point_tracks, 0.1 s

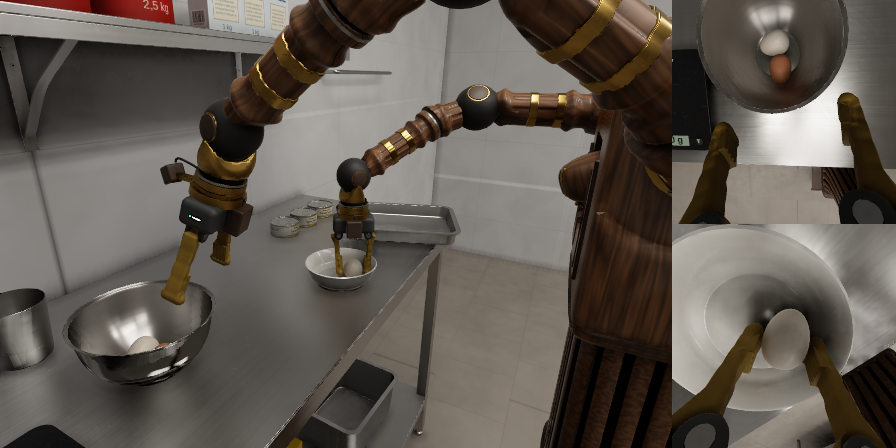R 38 97 923, 1 95 32, 100 -1 0, 42. L -188 67 568, -32 85 41, 26 -34 90, 100. Camera 437, 1 -94 -34
0: (352.4, 215.2, 0.884)
1: (338.3, 266.3, 0.923)
2: (365.9, 266.1, 0.923)
10: (216.4, 195.3, 0.518)
11: (220.9, 254.3, 0.622)
12: (171.5, 293.2, 0.513)

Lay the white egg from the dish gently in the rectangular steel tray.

0: (352.4, 215.2, 0.884)
1: (339.2, 266.3, 0.923)
2: (364.8, 266.1, 0.923)
10: (216.2, 195.2, 0.518)
11: (220.8, 254.3, 0.622)
12: (171.3, 293.2, 0.513)
